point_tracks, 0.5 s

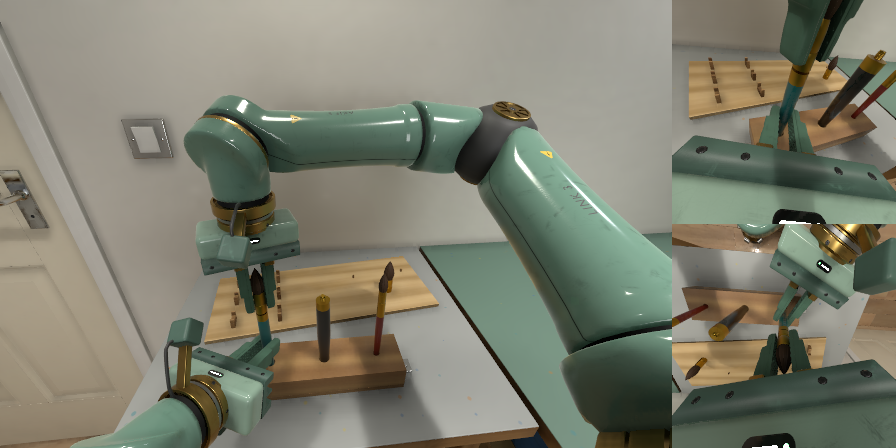R -105 104 378, -1 89 46, -92 17 -35, 16. L -106 184 415, 31 -9 95, 95 14 -29, 14. Base. Head -38 27. Camera 1255, 0 -89 -46
0: (246.2, 220.7, 0.322)
1: (271.5, 294.9, 0.384)
2: (244.8, 302.0, 0.372)
10: (204.6, 400.6, 0.301)
11: (274.8, 348.0, 0.410)
12: (255.2, 341.8, 0.420)
base: (0.000, 0.000, 0.000)
head: (-0.662, 0.472)

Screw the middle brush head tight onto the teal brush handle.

0: (247.1, 221.4, 0.322)
1: (264.6, 304.8, 0.369)
2: (252.9, 293.5, 0.387)
10: (204.4, 400.9, 0.301)
11: (270.7, 346.7, 0.411)
12: (258.8, 342.9, 0.417)
base: (0.000, 0.000, 0.001)
head: (-0.660, 0.472)
